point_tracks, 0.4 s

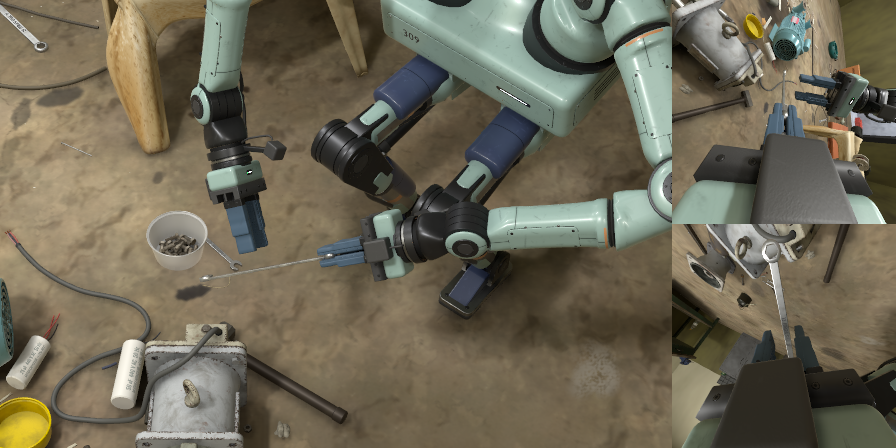R -130 29 1742, 24 97 9, 38 -18 91, 30. L -11 48 1697, -89 17 42, -24 -97 -10, 7. Camera 1671, 5 -66 -75
0: (232.2, 166.7, 1.731)
1: (244.0, 244.8, 1.719)
2: (258.3, 238.6, 1.765)
10: (400.6, 241.3, 1.646)
11: (325.9, 245.8, 1.695)
12: (330.1, 263.1, 1.698)

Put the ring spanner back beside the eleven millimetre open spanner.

0: (235.5, 175.6, 1.733)
1: (247.8, 253.3, 1.725)
2: (260.0, 247.9, 1.763)
10: (401.0, 241.3, 1.646)
11: (326.7, 247.9, 1.695)
12: (329.8, 260.7, 1.698)
